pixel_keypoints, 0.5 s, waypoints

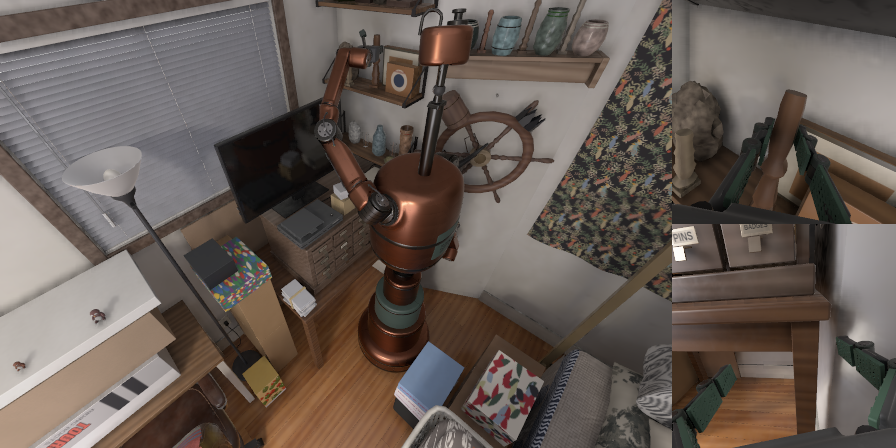R 531 126 2045, -78 -27 56, 56 -72 42, 138. L 197 -856 1430, 36 -59 72, 93 21 -29, 32. Camera 2256, -6 -71 -70

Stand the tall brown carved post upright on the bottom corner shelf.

R591533500569538500579513500 L523257437533249444529249438
